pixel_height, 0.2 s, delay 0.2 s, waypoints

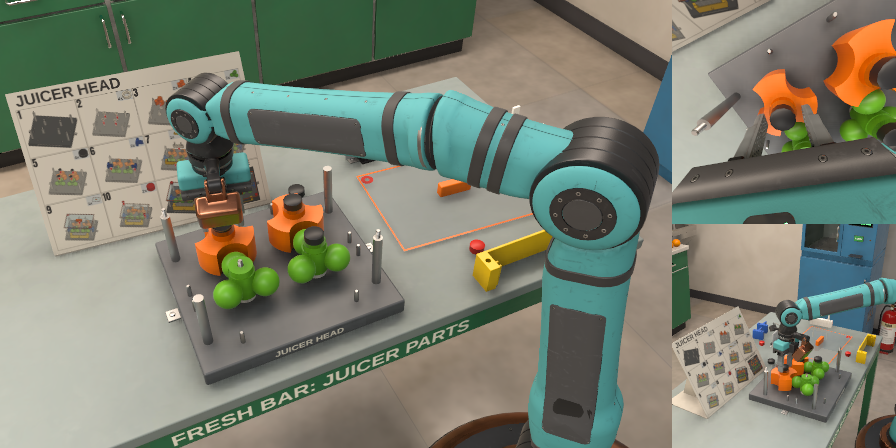R -202 760 825, 0 100 0, 98 0 21, 49. Base. Camera 884, -1 68 73, 100 1 0

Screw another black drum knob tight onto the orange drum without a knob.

R221220124500531500478 B500500500
